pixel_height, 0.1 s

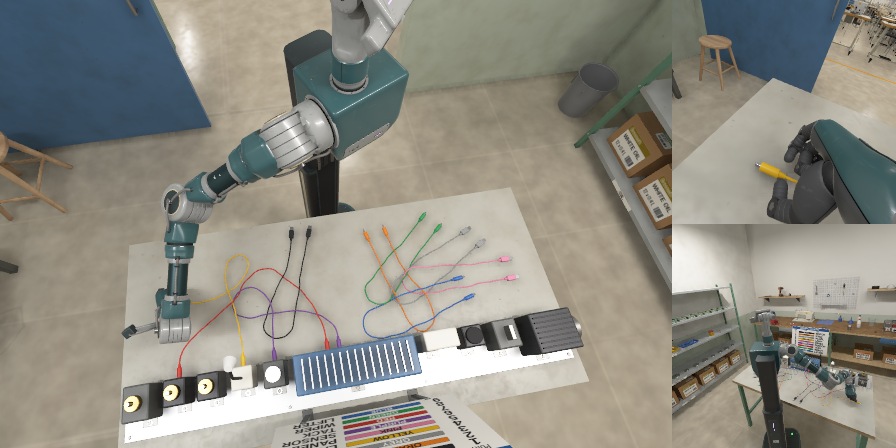R -522 1115 178, -39 91 -11, -26 0 96, 12, tips 17 28 106, 18 66 108, 6 44 74, -10 40 66, -22 39 59. Base. Camera 1142, 1 92 39, 100 -1 0

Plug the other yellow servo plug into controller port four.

R164309019500500500500t500500500i500499500m500500500r500500500l500500500 B500500500
